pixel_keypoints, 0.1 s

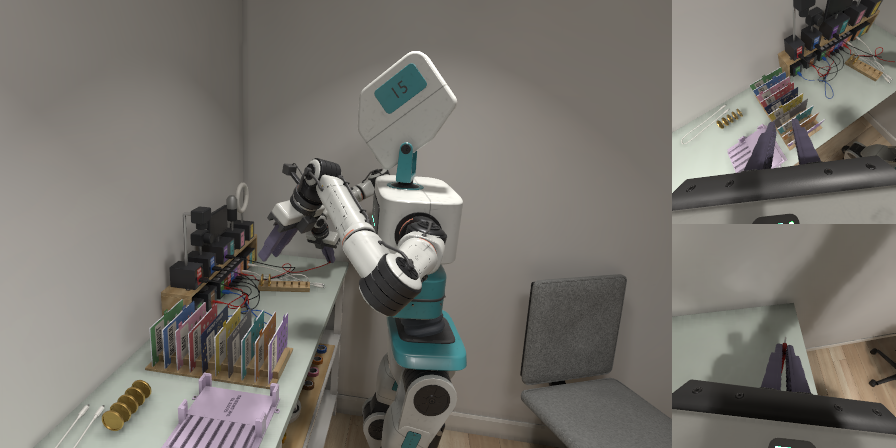R -22 146 1956, 21 65 73, 89 18 -42, 8. L -158 68 1121, -51 66 55, 58 -20 79, 30. Base. Camera 767, 5 -96 -29

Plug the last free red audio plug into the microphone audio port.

R496522500499547501503548504 L456491500 B500500500
